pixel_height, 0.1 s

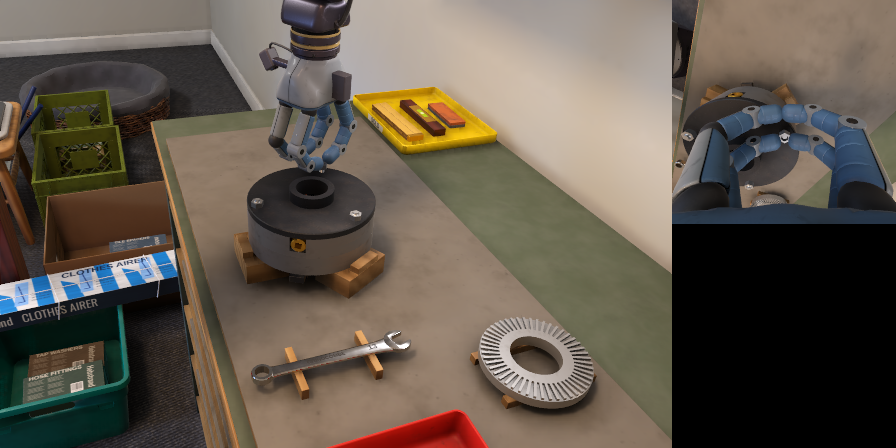R -16 375 700, 0 100 0, 63 0 78, 0, tips 18 -8 130, 18 6 130, -18 12 131, -18 -12 131. Base. Camera 483, 2 56 83, 100 -4 0

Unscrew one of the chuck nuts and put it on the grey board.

R308163109501449500500t500501499i500498499m500496498r500503499 B500500500
